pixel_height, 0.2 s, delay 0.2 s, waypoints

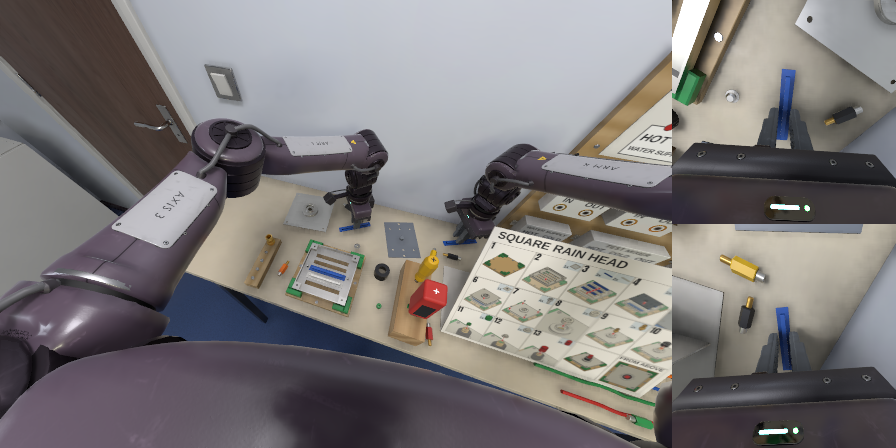R 379 586 371, 0 100 -1, -9 1 100, 14. L 63 593 432, 0 100 0, -22 0 98, 14. Base. Camera 627, 0 81 58, 100 0 0

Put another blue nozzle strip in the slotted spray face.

R458236041500501500500 L354224018501501500500 B500500500
